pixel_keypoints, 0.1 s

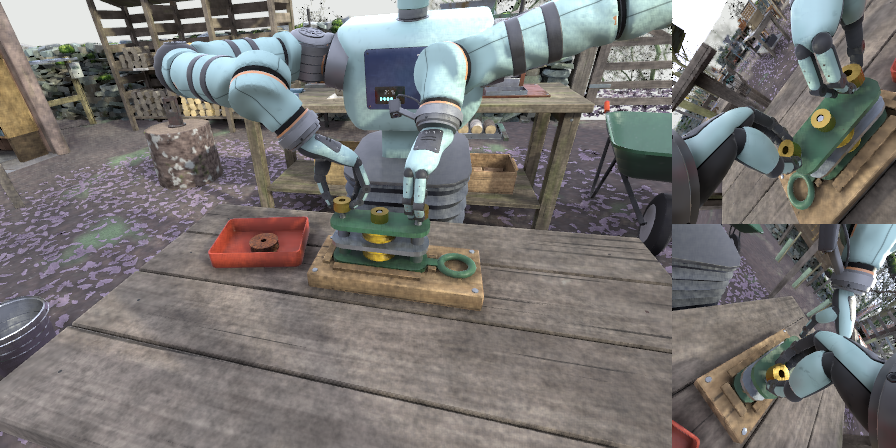R 9 -37 544, 7 87 49, 100 -3 -8, 20, tips 13 23 104, 18 55 105, 4 57 105. L 121 -23 511, 8 87 49, 41 -48 78, 21, tips 13 -22 104, 18 -55 105, 3 -56 105. Base. Camera 377, -7 -86 -50

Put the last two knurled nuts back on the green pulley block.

R500356505497469503513468505t503518495i499488497m500494498 L584361505582475494578487516t501485496i499510497m500505498 B500500500
